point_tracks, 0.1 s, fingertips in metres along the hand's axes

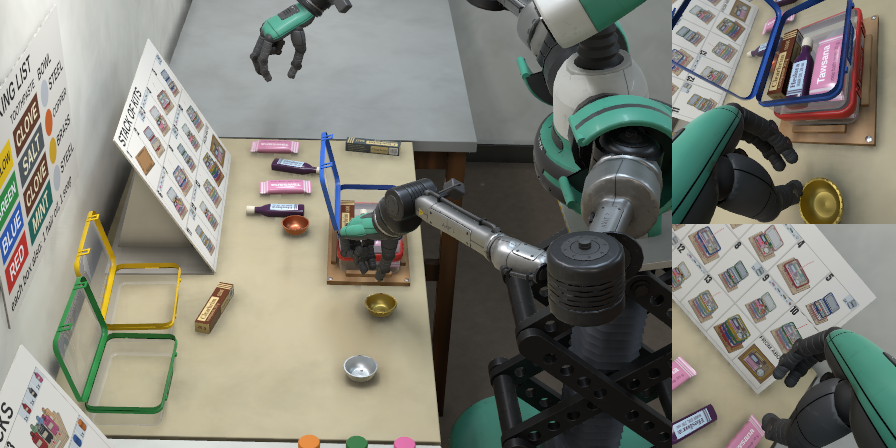R -111 -297 2094, -9 85 51, -94 10 -33, 34, tips 15 23 124, 24 72 125, 7 72 125, -10 40 66, -21 39 59. L 62 74 1756, -1 84 55, 57 46 -68, 16, tips 15 -32 124, 23 -62 125, 6 -63 125, -10 -40 66, -21 -39 60. Base. Camera 1075, 1 -84 -54
0: (282.6, 13.4, 2.033)
1: (291.7, 71.0, 2.103)
2: (265.2, 72.4, 2.085)
3 thumb: (0.015, 0.023, 0.124)
4 index: (0.024, 0.072, 0.125)
5 middle: (0.007, 0.072, 0.125)
6 ring: (-0.010, 0.040, 0.066)
7 little: (-0.021, 0.039, 0.059)
10: (375.2, 206.4, 1.690)
11: (379.2, 273.2, 1.743)
12: (366.4, 262.7, 1.768)
13 thumb: (0.015, -0.032, 0.124)
14 index: (0.023, -0.062, 0.125)
15 middle: (0.006, -0.063, 0.125)
16 ring: (-0.010, -0.040, 0.066)
17 little: (-0.021, -0.039, 0.060)
base: (0.000, 0.000, 0.000)

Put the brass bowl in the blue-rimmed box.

0: (282.7, 13.3, 2.033)
1: (291.8, 71.0, 2.103)
2: (265.3, 72.3, 2.085)
5 middle: (0.007, 0.071, 0.125)
6 ring: (-0.010, 0.041, 0.066)
10: (375.1, 215.1, 1.697)
11: (379.4, 281.3, 1.751)
12: (366.8, 270.9, 1.775)
15 middle: (0.006, -0.062, 0.125)
